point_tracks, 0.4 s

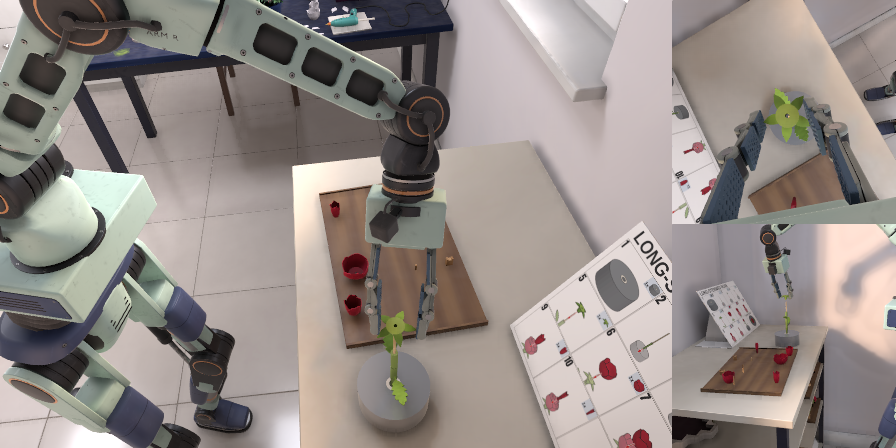R 86 130 677, -1 93 37, -98 -8 16, 49. Base. Camera 1629, -8 -68 -73
0: (403.2, 237.7, 0.632)
1: (423.3, 320.8, 0.671)
2: (372.8, 315.4, 0.682)
base: (0.000, 0.000, 0.000)

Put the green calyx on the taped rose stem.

0: (403.1, 241.3, 0.637)
1: (420.5, 323.3, 0.676)
2: (375.4, 318.3, 0.687)
